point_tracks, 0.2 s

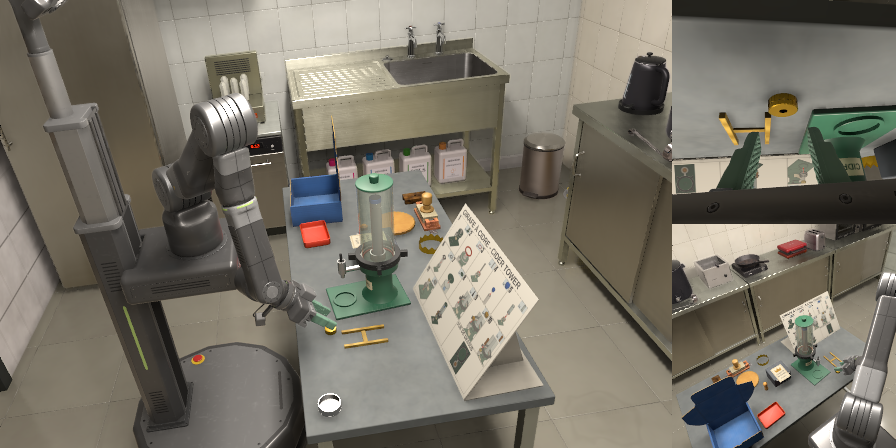R -20 230 1365, 73 45 51, -28 -48 83, 43. Base. Camera 952, -8 -85 -52
0: (289.0, 298.0, 1.303)
1: (330.4, 324.9, 1.338)
2: (323.4, 308.9, 1.391)
base: (0.000, 0.000, 0.000)

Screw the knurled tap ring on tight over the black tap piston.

0: (289.1, 298.5, 1.305)
1: (330.3, 325.5, 1.340)
2: (323.4, 309.5, 1.392)
